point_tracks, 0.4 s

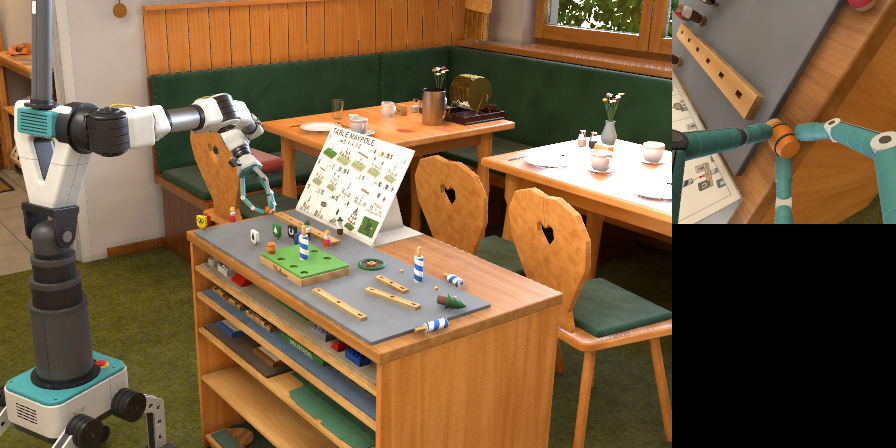R -217 -47 2781, 42 83 -36, -38 53 76, 22, tips 0 -19 198, 15 8 198, -15 8 198. Base. Camera 1628, 0 -95 -32
0: (253.1, 178.0, 2.825)
1: (269.8, 204.7, 2.765)
2: (265.6, 211.8, 2.797)
3: (0.000, -0.019, 0.198)
4: (0.015, 0.008, 0.198)
5: (-0.015, 0.008, 0.198)
base: (0.000, 0.000, 0.000)

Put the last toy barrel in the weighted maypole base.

0: (254.7, 168.0, 2.789)
1: (269.0, 199.6, 2.749)
2: (265.7, 203.1, 2.772)
3: (0.000, -0.014, 0.197)
4: (0.008, 0.005, 0.196)
5: (-0.008, 0.005, 0.196)
